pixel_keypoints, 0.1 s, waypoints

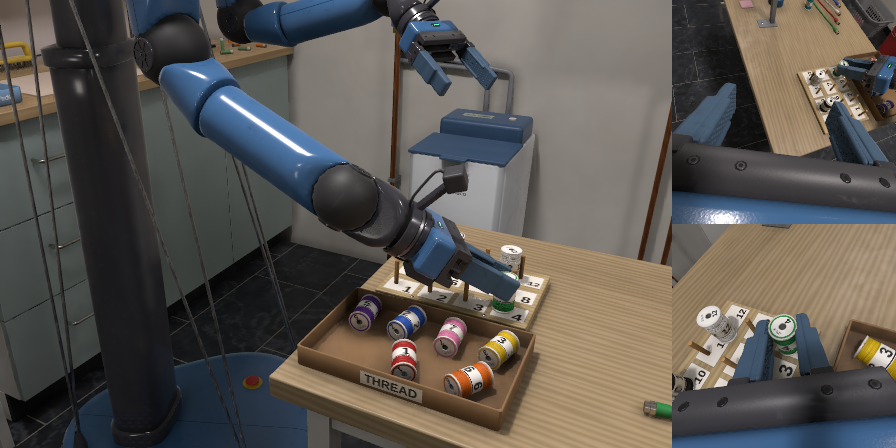R 203 70 765, 86 45 23, 3 40 -91, 27. L 205 -226 984, 48 77 -42, -81 21 -55, 94. Base. Camera 1226, 0 -92 -40

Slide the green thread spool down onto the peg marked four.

R581520501657570504668601498 L587214500 B500500500
